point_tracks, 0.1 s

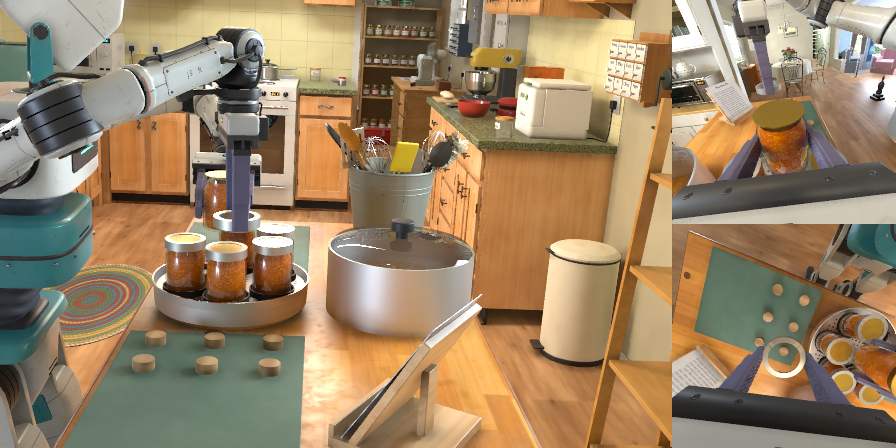R -155 -11 1268, -4 97 25, -24 -26 94, 73. L -203 -25 1444, 5 57 -82, -100 -3 -8, 72. Camera 561, 5 -96 -26
0: (236.8, 139.9, 1.237)
1: (239.8, 223.4, 1.224)
2: (232.6, 208.7, 1.311)
10: (225.6, 174.0, 1.542)
11: (195.6, 208.5, 1.440)
12: (247.2, 210.0, 1.448)

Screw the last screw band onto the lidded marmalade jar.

0: (233.5, 118.7, 1.271)
1: (239.4, 199.0, 1.265)
2: (226.3, 187.3, 1.339)
10: (225.4, 173.4, 1.542)
11: (198.3, 207.9, 1.441)
12: (244.3, 209.2, 1.447)
